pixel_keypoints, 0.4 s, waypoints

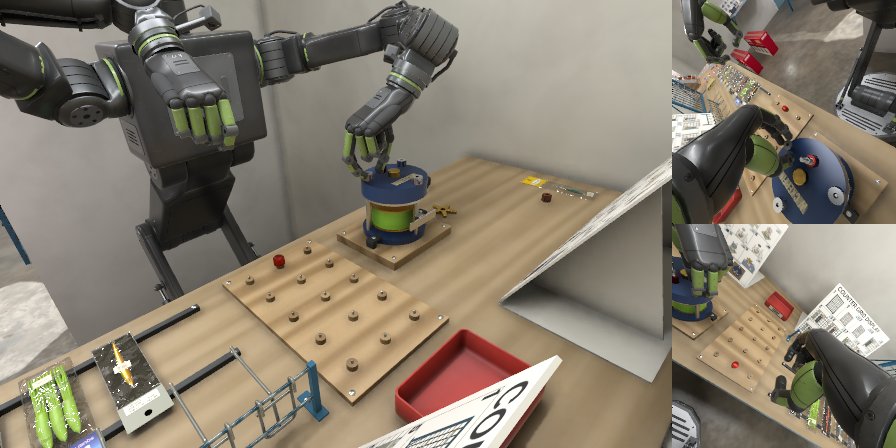R -177 -107 569, 6 87 50, 72 30 -62, 13, tips 18 27 106, 18 67 108, 6 43 74, -10 40 66, -22 39 60. L 60 -98 682, 8 86 50, 94 -24 25, 18, tips 14 -31 124, 24 -64 125, 6 -63 125, -10 -43 56, -22 -42 51. Base. Camera 408, -7 -87 -49

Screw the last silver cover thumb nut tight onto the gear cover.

R360259501372386503386393498t500499500i500501500m500500500r500500500l500500499 L530308500536408511529418488t500500500i500501500m500502499r500501500l501500500 B500500500
